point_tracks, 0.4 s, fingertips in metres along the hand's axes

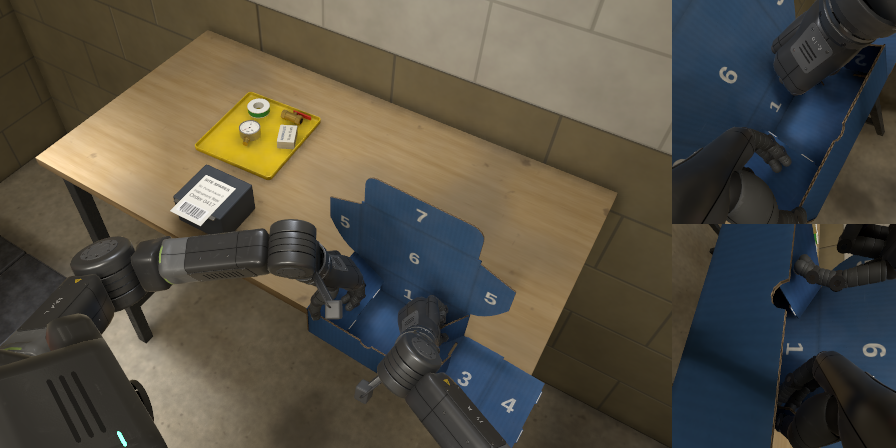R 179 191 1101, 62 30 73, -33 -74 59, 0, tips 11 38 124, 25 49 124, 5 50 123, -10 43 56, -22 42 51. L -7 144 1089, -21 64 74, -85 26 -46, 48, tips 16 -17 125, 23 -79 126, 7 -80 125, -10 -41 60, -21 -40 54. Base. Camera 1870, 0 -64 -77
0: (399.8, 319.6, 1.014)
1: (439.6, 337.4, 1.095)
2: (434.7, 327.8, 1.107)
3 thumb: (0.011, 0.038, 0.124)
4 index: (0.025, 0.049, 0.124)
5 middle: (0.005, 0.050, 0.123)
6 ring: (-0.010, 0.043, 0.056)
7 little: (-0.022, 0.042, 0.051)
10: (346.2, 265.5, 1.000)
11: (313.9, 313.0, 1.073)
12: (347.4, 300.3, 1.104)
13 thumb: (0.016, -0.017, 0.125)
14 index: (0.023, -0.079, 0.126)
15 middle: (0.007, -0.080, 0.125)
16 ring: (-0.010, -0.041, 0.060)
17 little: (-0.021, -0.040, 0.054)
base: (0.000, 0.000, 0.000)

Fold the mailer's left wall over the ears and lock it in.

0: (400.5, 324.0, 1.025)
1: (439.8, 342.7, 1.105)
2: (434.9, 333.2, 1.117)
3 thumb: (0.020, 0.073, 0.106)
4 index: (0.019, 0.035, 0.118)
5 middle: (0.005, 0.037, 0.116)
6 ring: (-0.010, 0.044, 0.055)
7 little: (-0.021, 0.041, 0.051)
10: (343.7, 267.0, 1.000)
11: (304.0, 297.9, 1.088)
12: (347.0, 300.1, 1.107)
13 thumb: (0.015, -0.011, 0.125)
14 index: (0.023, -0.082, 0.126)
15 middle: (0.006, -0.083, 0.125)
16 ring: (-0.010, -0.041, 0.063)
17 little: (-0.021, -0.039, 0.056)
